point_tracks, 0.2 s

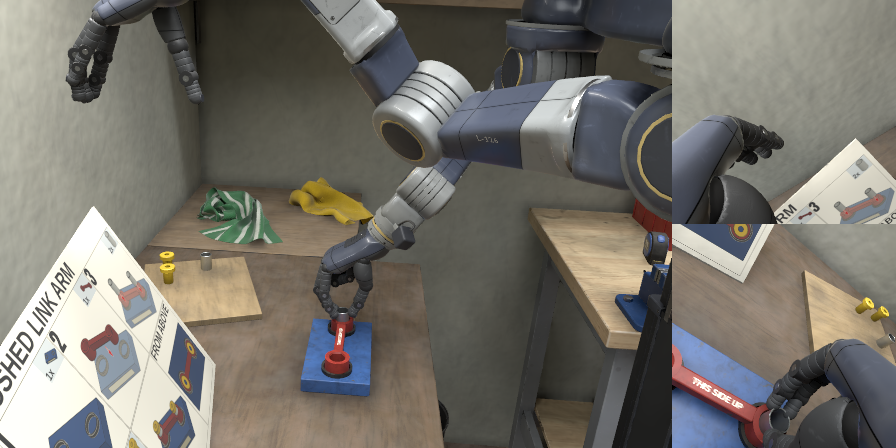R 12 138 977, -4 93 37, -99 -8 10, 14, tips 15 33 124, 24 61 125, 6 62 125, -10 43 56, -22 41 51. L -216 -149 675, -4 93 37, 100 5 -1, 96, tips 15 12 123, 21 -106 124, 4 -106 125, -13 -107 122, -28 -104 102. Base. Camera 1415, 4 -93 -37
0: (345.8, 239.9, 0.933)
1: (353.0, 308.9, 0.976)
2: (332.2, 306.9, 0.979)
3: (0.015, 0.033, 0.124)
4: (0.024, 0.061, 0.125)
5: (0.006, 0.062, 0.125)
6: (-0.010, 0.043, 0.056)
7: (-0.022, 0.041, 0.051)
10: (132.2, -25.9, 0.630)
11: (193.2, 92.2, 0.674)
12: (90.1, 87.9, 0.676)
13: (0.015, 0.012, 0.123)
14: (0.021, -0.106, 0.124)
15: (0.004, -0.106, 0.125)
16: (-0.013, -0.107, 0.122)
17: (-0.028, -0.104, 0.102)
base: (0.000, 0.000, 0.000)

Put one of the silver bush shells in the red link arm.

0: (345.7, 241.1, 0.934)
1: (348.8, 309.5, 0.978)
2: (336.2, 308.3, 0.980)
3: (0.017, 0.048, 0.120)
4: (0.022, 0.052, 0.122)
5: (0.006, 0.055, 0.122)
6: (-0.010, 0.044, 0.056)
7: (-0.021, 0.040, 0.052)
10: (132.3, -26.0, 0.630)
11: (193.3, 92.2, 0.674)
12: (90.1, 87.7, 0.675)
